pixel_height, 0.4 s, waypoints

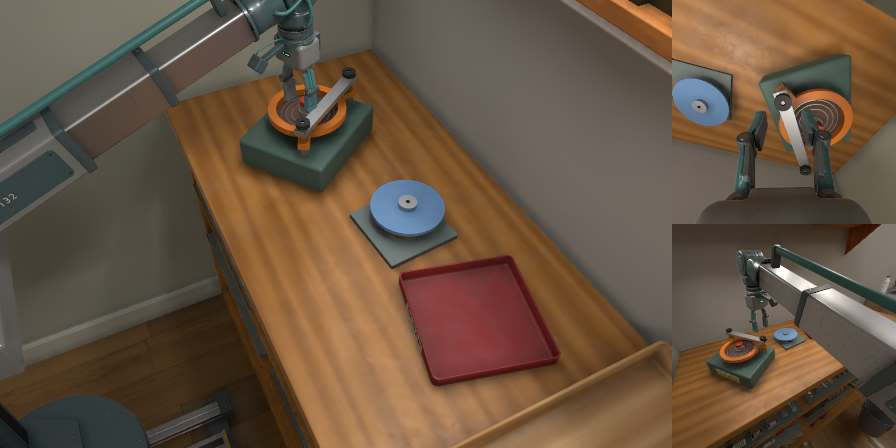R -76 691 943, 0 100 0, -74 0 68, 44. Base. Camera 916, -1 75 66, 100 1 0

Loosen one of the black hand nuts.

R301119172500501500500 B500500500
